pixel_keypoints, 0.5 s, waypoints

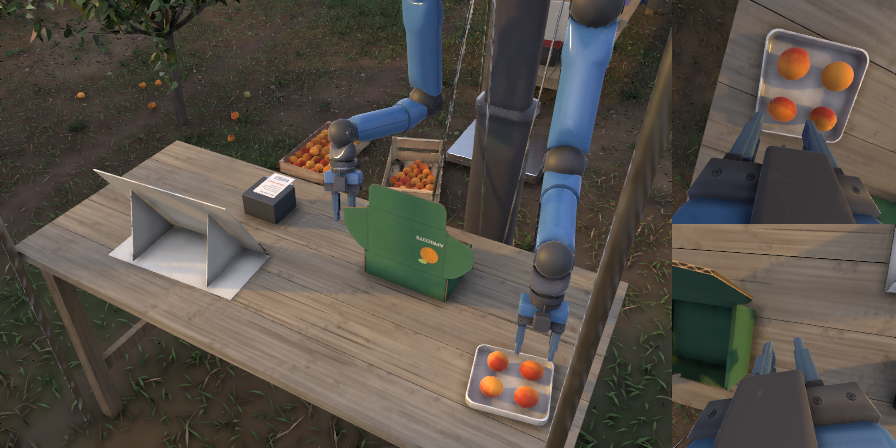R 22 -20 1668, 2 97 25, -97 -4 24, 29. L 426 270 1329, -3 90 44, -95 -17 28, 57. Base. Camera 1120, -3 -79 -61

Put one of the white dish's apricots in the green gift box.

R506422500 L702645513 B500500500
